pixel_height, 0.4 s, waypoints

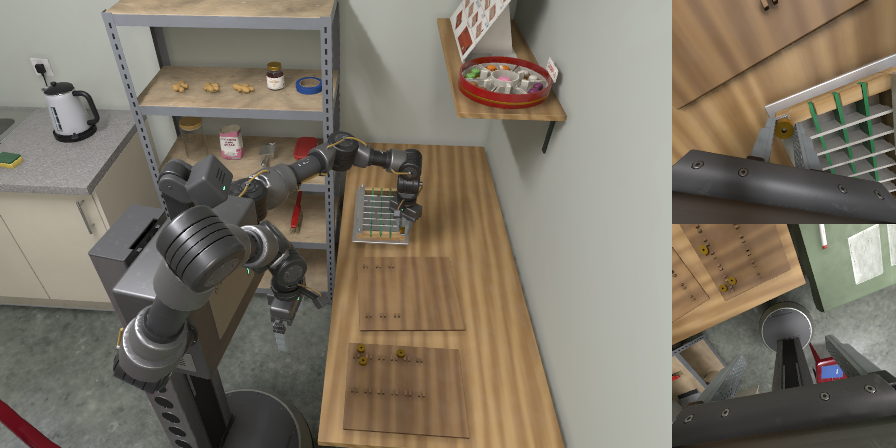R -111 937 711, 0 100 0, -25 0 -97, 110. L 237 1203 1345, 0 100 0, -76 0 65, 25. Base. Camera 1268, -1 66 75, 100 1 0

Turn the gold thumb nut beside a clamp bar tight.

R290324331 L402228065500587500475 B500500500
